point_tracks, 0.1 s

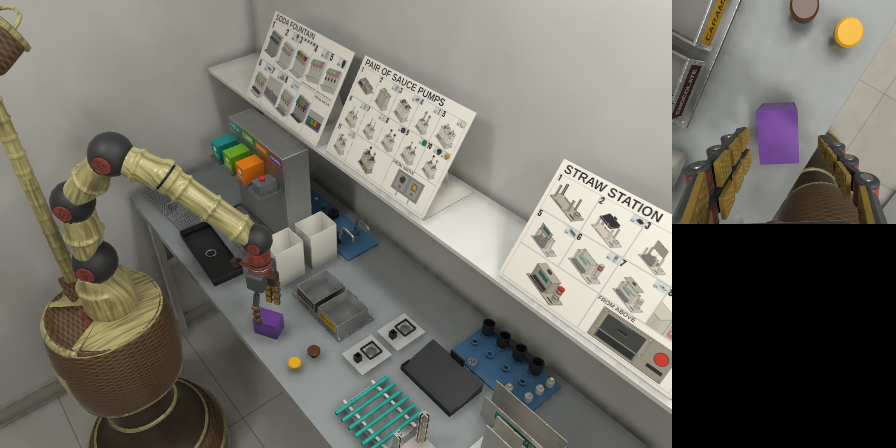R -205 250 1690, 1 75 66, -37 61 -70, 77. Base. Camera 1398, -2 -76 -65
0: (261.4, 280.1, 1.611)
1: (272.6, 296.7, 1.724)
2: (257.5, 320.3, 1.656)
base: (0.000, 0.000, 0.000)

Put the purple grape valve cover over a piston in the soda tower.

0: (261.6, 280.7, 1.617)
1: (272.9, 297.3, 1.729)
2: (257.8, 320.9, 1.662)
